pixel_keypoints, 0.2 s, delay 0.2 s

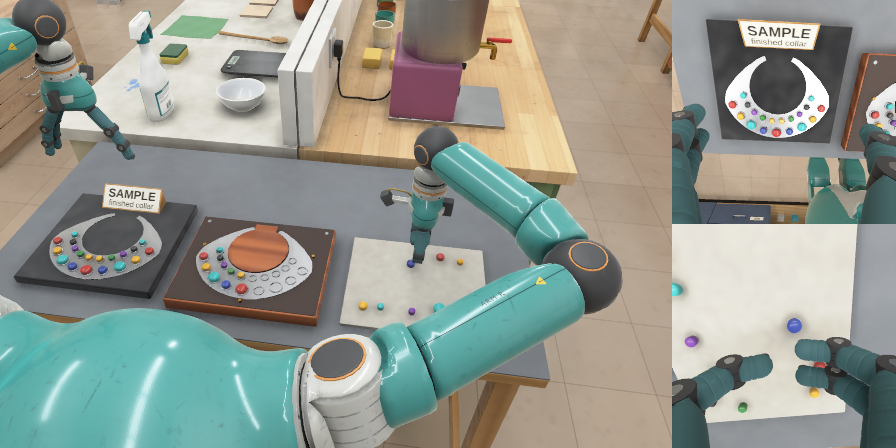R 159 51 974, -1 74 67, 20 -66 72, 16, tips 0 -17 129, 12 16 130, -12 16 130. L -457 -140 933, 0 74 67, 99 11 -11, 126, tips 0 75 145, 12 -74 147, -12 -74 147. Base. Camera 757, 0 -74 -67

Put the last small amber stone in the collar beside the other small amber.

R632479539622558534620535538t500500500i500500500m500500500 L232298500 B500500500
